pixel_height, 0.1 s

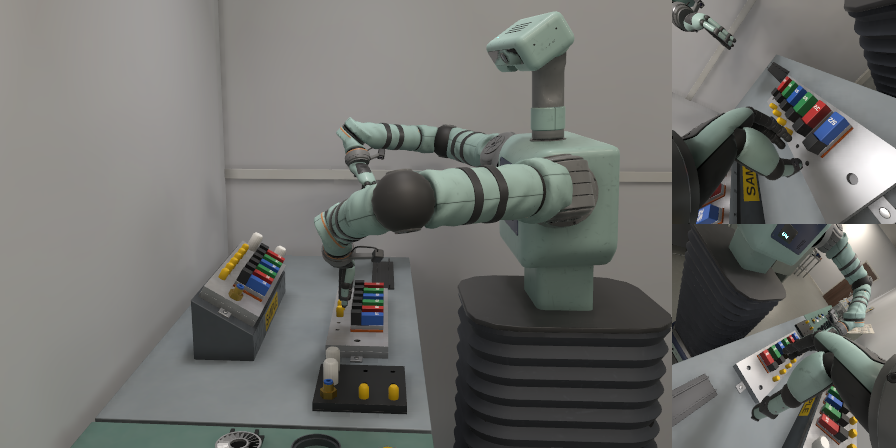R 78 331 1618, 0 100 0, 22 0 -98, 80, tips 13 -7 104, 18 86 105, 4 86 105. L 18 451 1278, -2 100 3, -7 2 -100, 26, tips 12 -20 104, 18 -59 105, 3 -59 106. Base. Camera 549, 0 22 97, 100 0 0

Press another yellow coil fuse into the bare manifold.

R366207218500500500499t500499500i500500500m500500500 L347307098499500499501t500501500i500500500m500500500 B500500500
